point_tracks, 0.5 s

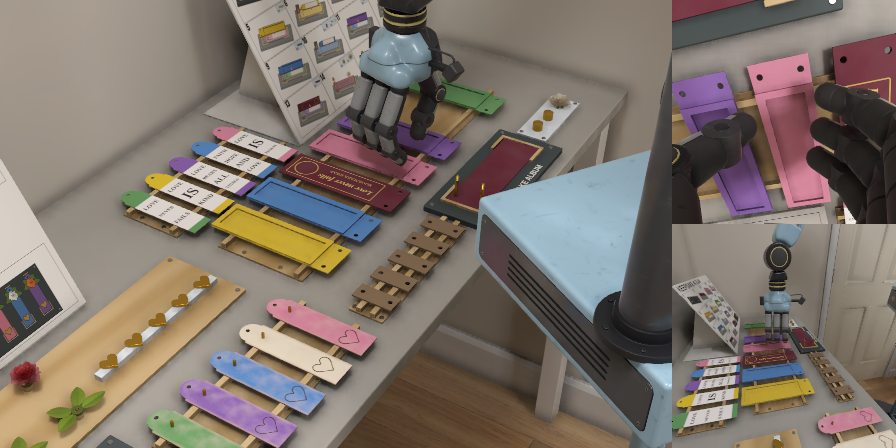R 97 -131 1499, 1 81 59, -74 40 -53, 44, tips 0 -35 176, 30 32 178, 0 32 178, -30 32 178. Camera 853, -1 -80 -60
0: (402.5, 60.8, 1.429)
1: (415.6, 126.5, 1.516)
2: (384.9, 141.9, 1.483)
3: (0.000, -0.035, 0.176)
4: (0.030, 0.032, 0.178)
5: (0.000, 0.032, 0.178)
6: (-0.030, 0.032, 0.178)

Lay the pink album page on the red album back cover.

0: (385.7, 62.7, 1.438)
1: (394.5, 125.7, 1.531)
2: (372.5, 144.9, 1.489)
4: (0.030, 0.033, 0.179)
